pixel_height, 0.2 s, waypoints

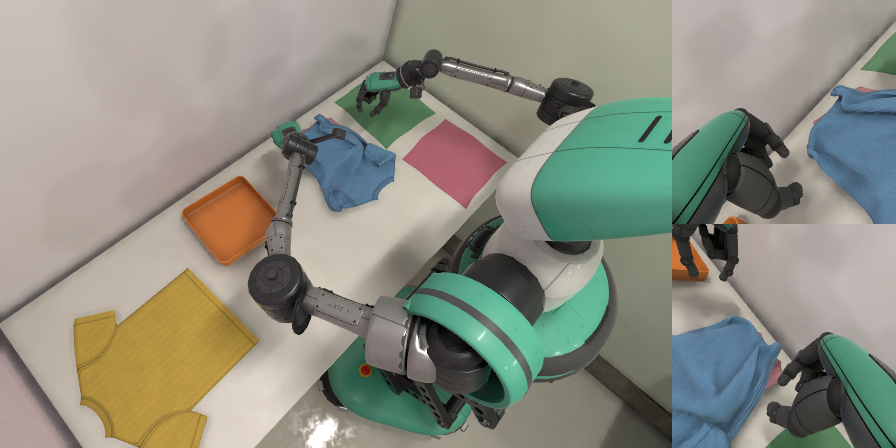R 172 847 819, -17 98 -8, -96 -15 25, 10, tips 15 29 124, 15 64 126, 6 44 74, -10 40 66, -21 39 59. L -23 863 678, 8 98 19, 38 15 -91, 19, tips 15 -23 124, 16 -70 126, 6 -44 74, -10 -40 66, -21 -39 60. Base. Camera 992, 9 88 46, 100 -10 0

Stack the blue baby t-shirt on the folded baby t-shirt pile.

R366110145500500500499t500500500i500500500m501499499r500500500l500500500 L303139119494490497501t500500500i501500500m500500499r500500500l500500500 B500500500
